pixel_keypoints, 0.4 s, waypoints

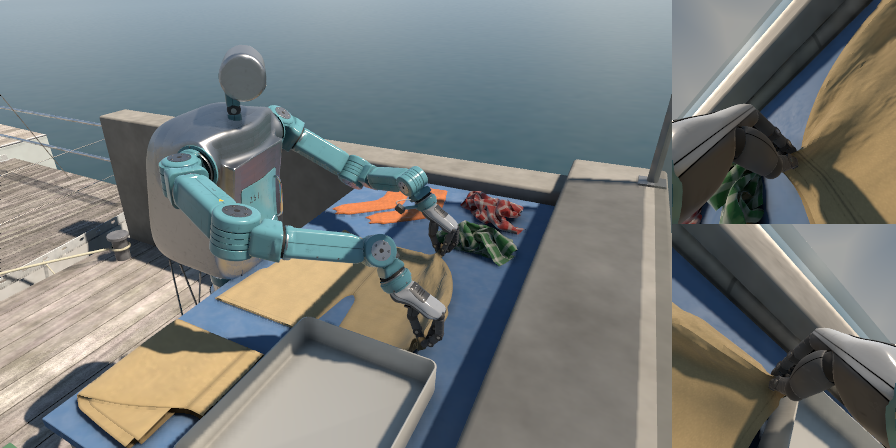R 188 241 1000, 5 90 44, 86 18 -47, 0, tips 17 36 124, 22 51 126, 6 48 124. L 310 77 1383, 5 89 45, -87 -18 47, 0, tips 15 -34 124, 21 -49 125, 6 -49 125. Base. Camera 752, -3 -89 -46

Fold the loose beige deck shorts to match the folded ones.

R577566493573639492582642491t503536481i495474486m499490494 L603472498599527496605528496t505463482i497525487m499511493
